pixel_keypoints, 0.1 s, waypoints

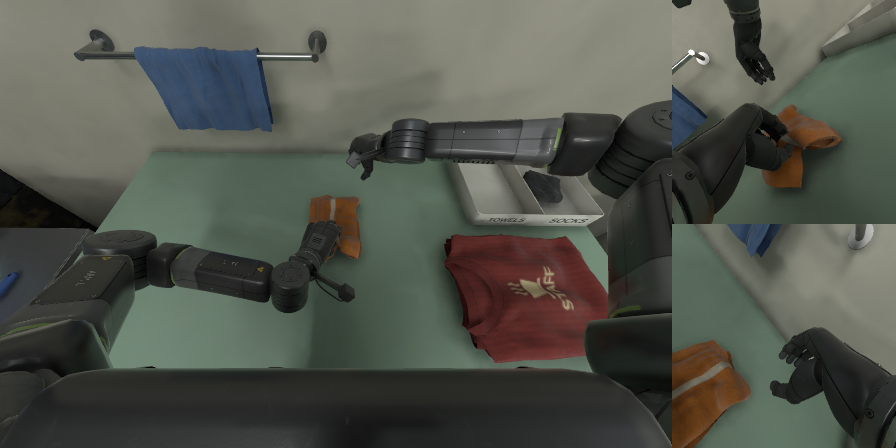R 65 -154 626, -7 41 91, -41 -85 35, 38, tips 15 20 124, 21 73 126, 4 73 125, -13 74 122, -28 76 110. L -6 45 606, 16 13 98, -31 95 -7, 7, tips 17 -41 122, 20 -64 126, 4 -61 126, -13 -56 122, -28 -56 110. Base. Head 0 54. Camera 576, 0 -55 -84

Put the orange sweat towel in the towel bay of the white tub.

R531367501528430497517403503t500500500i500500500m500500500r500500500l500500500 L490516489496534486498524490t501478489i500521493m501509496r501500499l500500500 B500499500 E496497
